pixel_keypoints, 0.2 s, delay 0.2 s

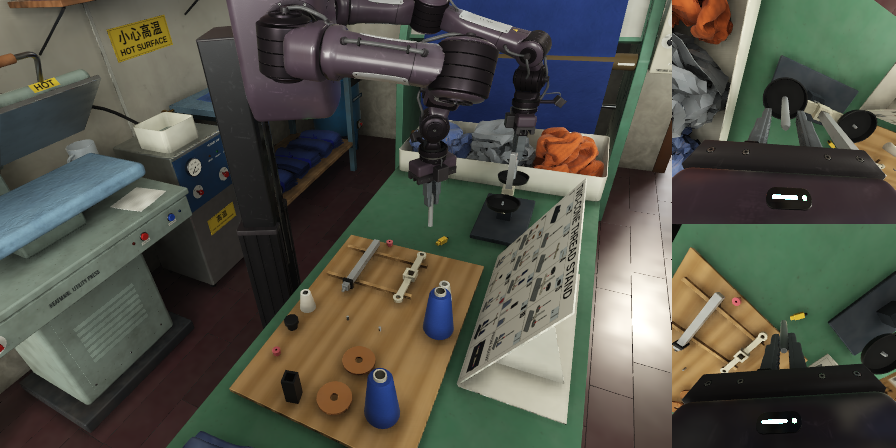R 247 -62 1114, 10 82 57, 90 -31 29, 11. L 518 -204 1229, 6 85 52, -19 52 -84, 35. Base. Camera 756, -9 -82 -57

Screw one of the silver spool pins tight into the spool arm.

R595401500591465501597461498 L686332499688397504670390495 B500500500
